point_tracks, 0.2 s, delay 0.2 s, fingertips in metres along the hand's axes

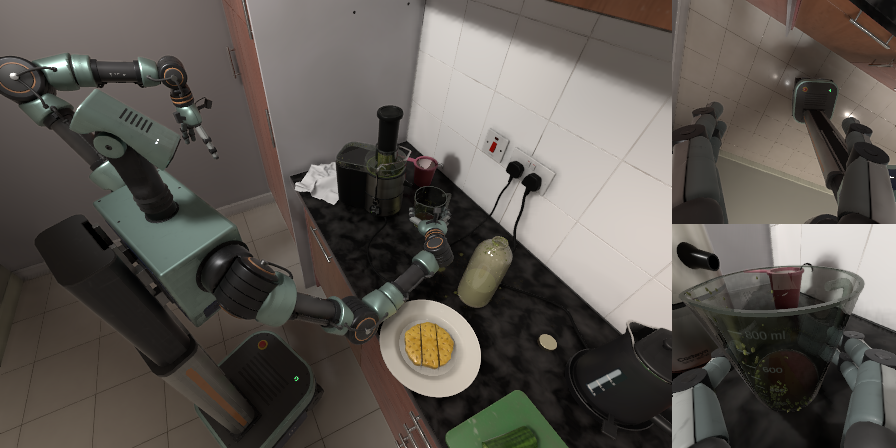R 324 -43 1133, 11 -53 84, 99 5 -9, 92, tips 0 -56 146, 12 54 147, -12 54 147. L -436 -252 1045, 4 68 73, 75 46 -47, 126, tips 0 75 145, 12 -74 147, -12 -74 147. Camera 1770, -4 -68 -73
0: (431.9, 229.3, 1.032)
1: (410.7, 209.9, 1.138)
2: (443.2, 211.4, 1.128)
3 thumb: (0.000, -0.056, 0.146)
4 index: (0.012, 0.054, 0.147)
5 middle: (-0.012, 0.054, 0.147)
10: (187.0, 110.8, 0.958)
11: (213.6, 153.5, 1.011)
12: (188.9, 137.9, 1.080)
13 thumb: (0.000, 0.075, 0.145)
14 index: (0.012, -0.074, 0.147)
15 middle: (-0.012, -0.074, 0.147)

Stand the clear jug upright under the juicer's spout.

0: (434.6, 224.8, 1.044)
1: (408.4, 208.8, 1.143)
2: (435.0, 205.4, 1.149)
3 thumb: (0.000, -0.022, 0.143)
4 index: (0.012, 0.027, 0.146)
5 middle: (-0.012, 0.027, 0.146)
10: (186.8, 110.8, 0.958)
11: (213.5, 153.5, 1.011)
12: (188.7, 137.9, 1.080)
